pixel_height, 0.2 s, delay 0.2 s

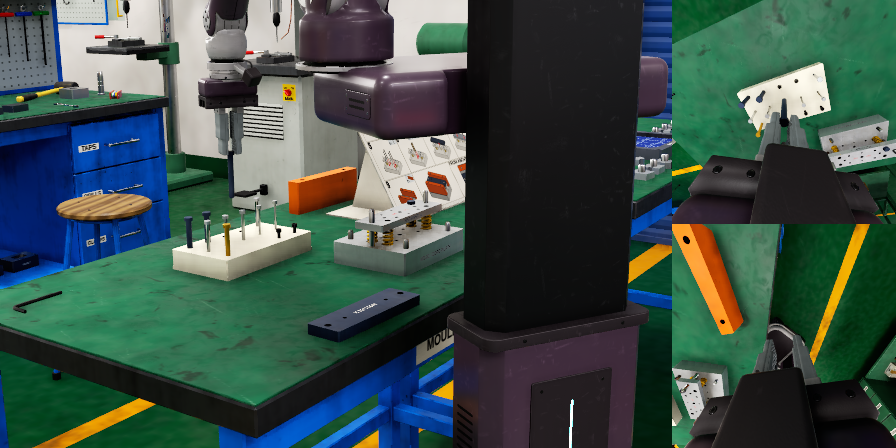R 490 308 1795, 0 100 0, 96 1 -27, 26. L -194 287 1701, -1 100 0, 91 1 41, 14. Base. Camera 487, 0 25 97, 100 2 0

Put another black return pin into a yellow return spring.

R599142179 L281138213499500499486 B500500500
